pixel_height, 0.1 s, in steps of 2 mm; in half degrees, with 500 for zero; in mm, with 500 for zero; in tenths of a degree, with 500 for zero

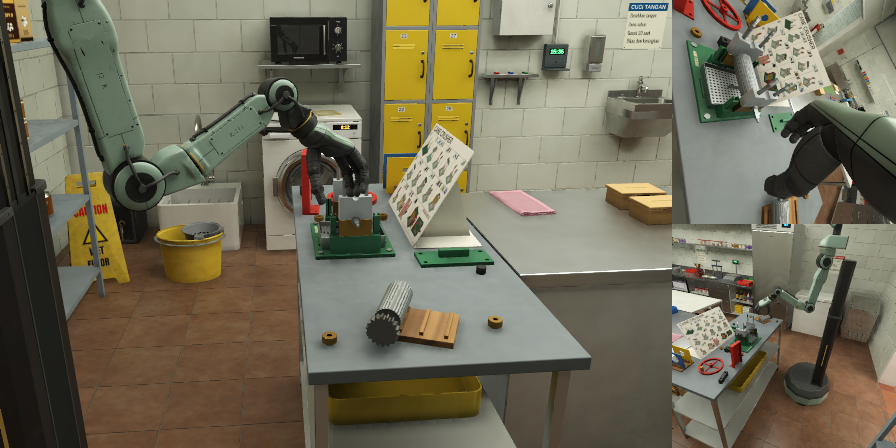R 1 394 1321, 19 95 -24, 74 2 67, 74, tips 19 10 149, 27 103 150, 5 103 150, -17 103 145. Base. Camera 1460, 0 33 94, 100 0 0

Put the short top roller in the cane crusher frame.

R338193532500500501500t500500500i500500500m500501500r500500500 B499500500
